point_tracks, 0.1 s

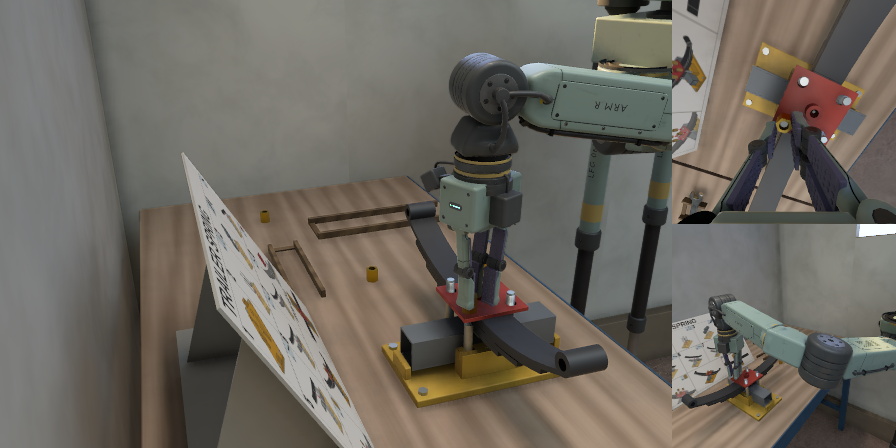R 169 81 782, 3 92 38, 78 -26 57, 18. Base. Camera 515, -3 -92 -39
0: (479.2, 196.8, 0.737)
1: (463.0, 294.2, 0.772)
2: (483.4, 284.4, 0.793)
base: (0.000, 0.000, 0.000)

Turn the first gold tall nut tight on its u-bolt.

0: (479.3, 196.8, 0.737)
1: (465.6, 293.2, 0.774)
2: (481.1, 285.3, 0.791)
